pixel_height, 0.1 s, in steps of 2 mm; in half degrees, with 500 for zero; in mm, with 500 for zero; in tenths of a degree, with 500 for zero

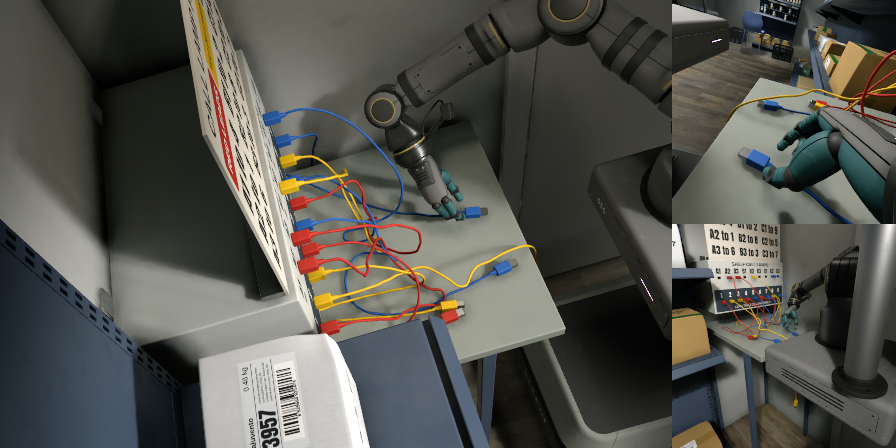R 44 1011 649, 50 87 0, 0 0 -100, 15, tips 13 20 104, 13 58 105, 5 36 62. Base. Camera 1883, -14 84 53, 99 17 0

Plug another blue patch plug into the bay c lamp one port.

R464210427500501500493t500505500i500495500m500500500 B500500500
